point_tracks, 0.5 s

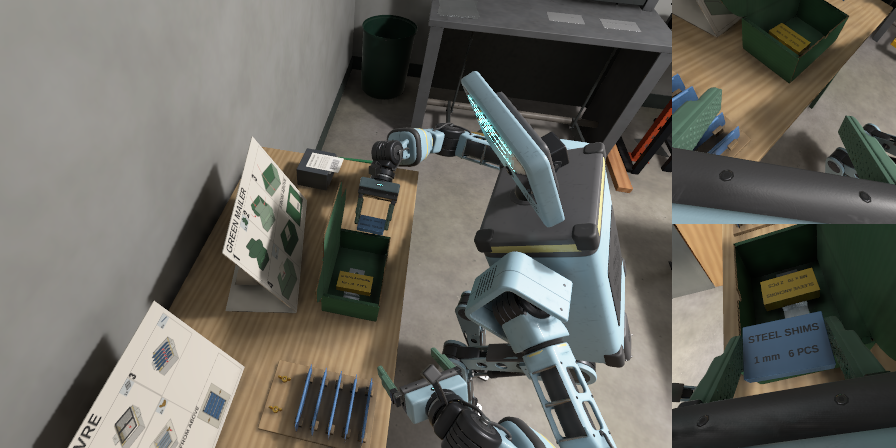R 101 -3 1134, -22 97 -9, -97 -21 15, 74. L 149 284 816, -29 -27 92, 94 -23 23, 110. Base. Camera 1833, 2 -65 -76
0: (379.8, 181.1, 1.146)
1: (387.2, 225.4, 1.127)
2: (354.6, 218.5, 1.141)
10: (439.8, 403.1, 0.706)
11: (436.7, 353.1, 0.831)
12: (379.0, 373.2, 0.801)
base: (0.000, 0.000, 0.000)

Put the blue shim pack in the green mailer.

0: (366.7, 210.5, 1.080)
1: (374.1, 257.4, 1.062)
2: (343.0, 251.5, 1.073)
10: (439.8, 403.1, 0.706)
11: (436.7, 353.1, 0.831)
12: (379.0, 373.3, 0.801)
